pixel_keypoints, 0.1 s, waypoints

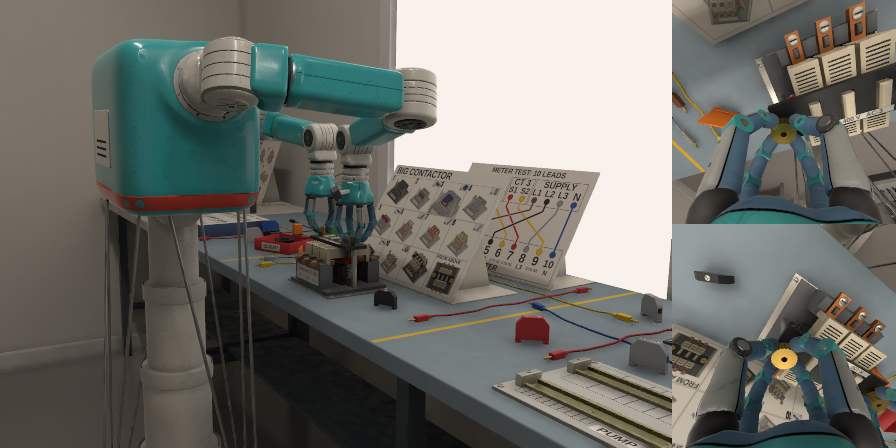R 41 30 1475, 0 99 16, -28 -15 95, 20, tips 0 -17 123, 17 0 123, 0 17 123, -17 0 122. L -34 7 1605, 1 99 15, 82 8 -57, 21, tips 0 16 123, 17 0 122, 0 -17 122, -17 0 122. Base. Camera 381, 0 -99 -15

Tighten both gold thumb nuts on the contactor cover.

R518437500517519505517516496t500516491i477500487m501477486r520500488 L485429500488503501482502499t500485492i479500488m500520489r520500489 B500500500
